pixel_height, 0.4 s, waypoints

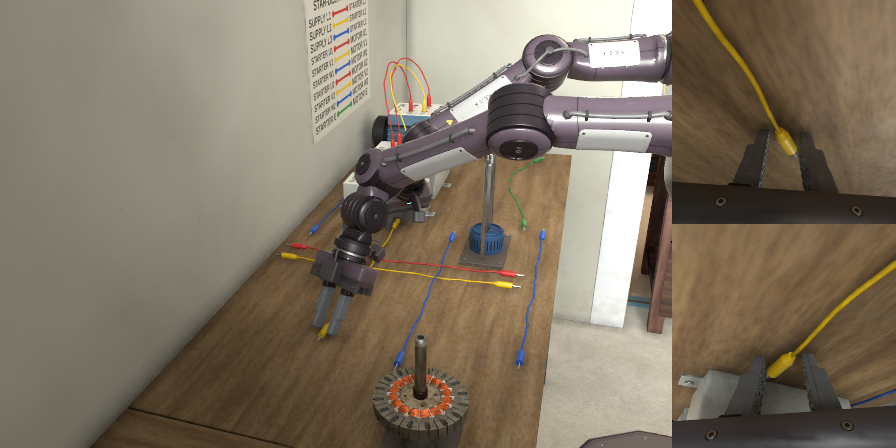R 107 651 1375, -15 85 51, -96 0 -29, 33. L -50 651 965, -37 85 -38, 72 0 -70, 27. Base. Camera 667, -2 43 90, 100 5 0

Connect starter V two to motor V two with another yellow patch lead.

R395221015500500500467 L325324014500500500473 B500500500
